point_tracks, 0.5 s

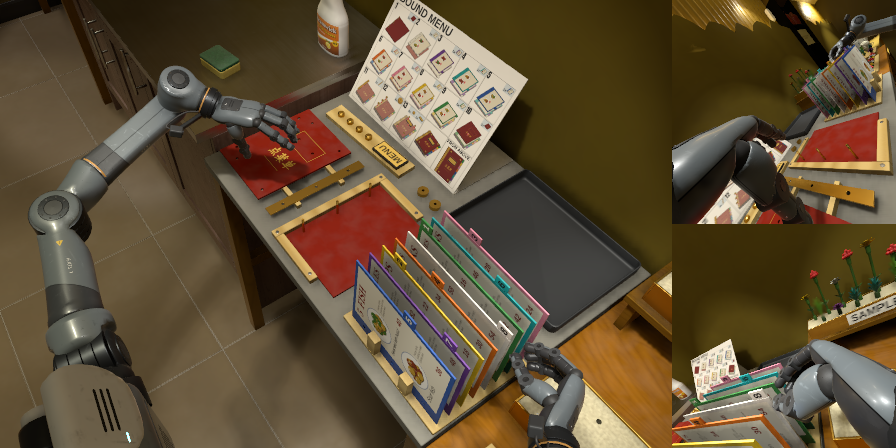R 288 202 894, -38 -42 82, 90 -36 23, 8, tips 17 35 124, 25 59 124, 6 59 124, -14 60 121. L -146 -164 1261, 49 60 63, -85 16 50, 96, tips 17 13 122, 29 -106 123, 6 -107 125, -18 -107 121. Base. Camera 1042, -1 -61 -79
0: (581.6, 410.6, 0.795)
1: (516.7, 360.1, 0.891)
2: (532.2, 352.5, 0.897)
3: (0.017, 0.035, 0.124)
4: (0.025, 0.059, 0.124)
5: (0.006, 0.059, 0.124)
6: (-0.014, 0.060, 0.121)
10: (233.6, 105.7, 1.185)
11: (246.1, 152.5, 1.290)
12: (289.0, 140.3, 1.232)
13: (0.017, 0.013, 0.122)
14: (0.029, -0.106, 0.123)
15: (0.006, -0.107, 0.125)
16: (-0.018, -0.107, 0.121)
base: (0.000, 0.000, 0.000)

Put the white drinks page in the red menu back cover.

0: (581.3, 415.4, 0.806)
1: (517.1, 362.5, 0.898)
2: (532.8, 354.8, 0.905)
3: (0.017, 0.034, 0.124)
4: (0.025, 0.060, 0.125)
5: (0.006, 0.060, 0.124)
6: (-0.013, 0.061, 0.121)
10: (233.6, 105.7, 1.185)
11: (246.0, 152.5, 1.290)
12: (288.9, 140.3, 1.232)
